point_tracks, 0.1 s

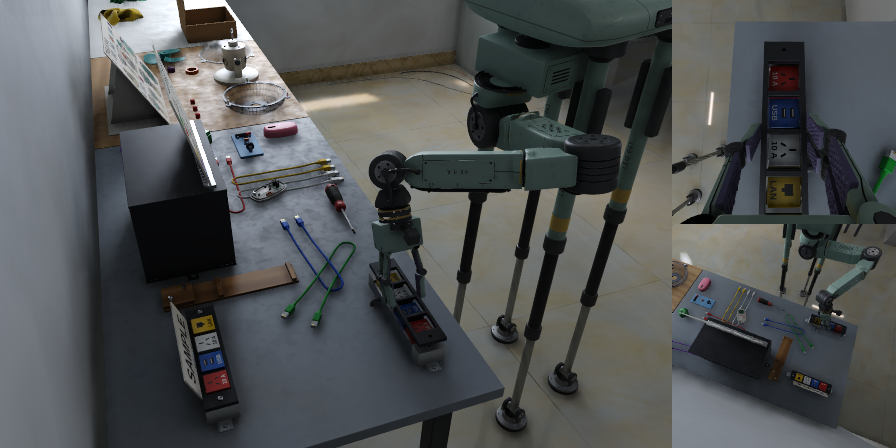R 136 135 1205, 14 97 19, -95 19 -26, 55. Base. Camera 1632, 0 -82 -57
0: (396.2, 232.4, 1.182)
1: (421.0, 287.1, 1.215)
2: (386.0, 295.4, 1.195)
base: (0.000, 0.000, 0.000)

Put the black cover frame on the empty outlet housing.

0: (396.1, 235.7, 1.186)
1: (419.6, 290.3, 1.219)
2: (386.9, 298.1, 1.200)
